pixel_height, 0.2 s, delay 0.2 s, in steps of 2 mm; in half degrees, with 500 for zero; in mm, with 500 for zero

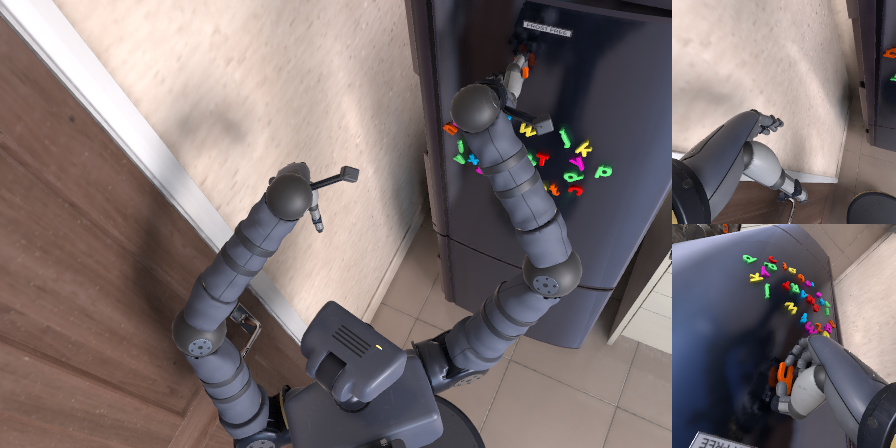R 167 852 744, 49 1 87, -7 100 2, 14, tips 16 26 106, 17 68 108, 6 43 72, -10 40 64, -21 40 58. L -246 959 575, 0 100 0, 28 0 -96, 96, tips 15 12 123, 21 -106 124, 4 -106 125, -13 -107 122, -28 -104 102. Camera 2397, -18 87 47, 98 20 0

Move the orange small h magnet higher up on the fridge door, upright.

R525061773500500500499t500501500i500498499m500500500r500500501l500500500 L310200719
